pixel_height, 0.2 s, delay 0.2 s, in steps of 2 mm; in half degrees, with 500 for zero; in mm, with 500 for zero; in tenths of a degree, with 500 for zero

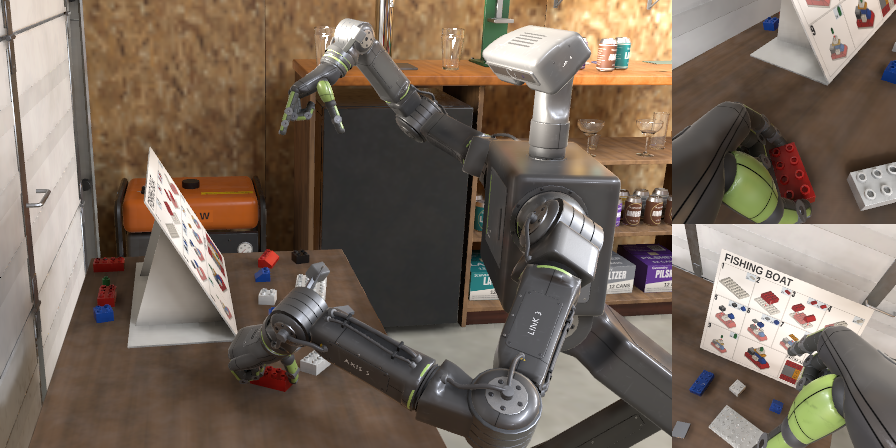R -43 313 1597, 8 93 -37, -98 0 -21, 72, tips 15 -12 123, 16 105 124, 6 44 75, -10 40 66, -22 39 60. L -92 620 1154, 19 87 46, 92 0 -40, 40, tips 15 -7 125, 15 -80 126, 6 -44 71, -9 -40 63, -21 -39 56. Base. Camera 1382, 1 31 95, 100 -2 0

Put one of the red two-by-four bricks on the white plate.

R310128535500500500499t500500500i500500500m500500500r500500500l500500500 L270342399500493500485t501484499i501515498m500500496r500500496l500499497
